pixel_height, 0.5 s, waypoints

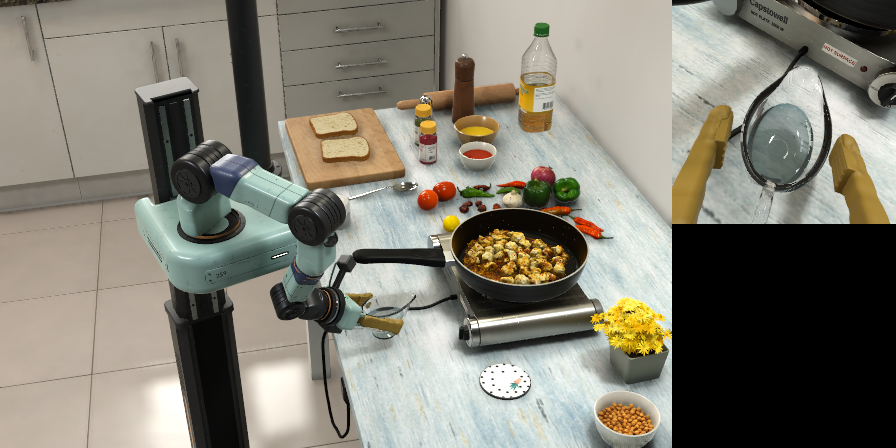R 31 1123 1406, 71 53 47, 55 0 -83, 82. Camera 1173, -2 55 84, 100 4 0

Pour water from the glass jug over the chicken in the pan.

R384312046500501500470
